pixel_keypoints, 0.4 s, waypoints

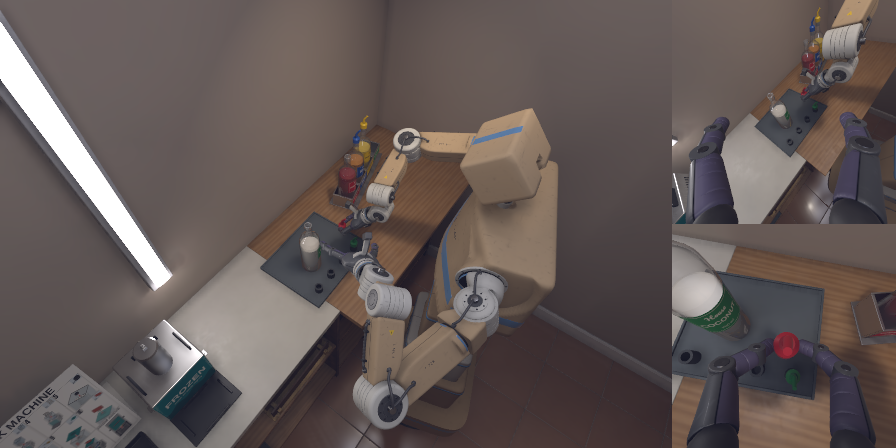R 27 7 1538, -56 24 79, 46 -71 54, 22, tips 0 -17 145, 0 22 146. L 37 60 1098, -22 -33 92, 97 5 25, 126, tips 0 75 146, 0 -74 147. Base. Camera 1397, 0 -61 -80

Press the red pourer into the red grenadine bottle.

R522451507501469508504462503t500536476i500447462 L524558500537532500487529500 B500499500
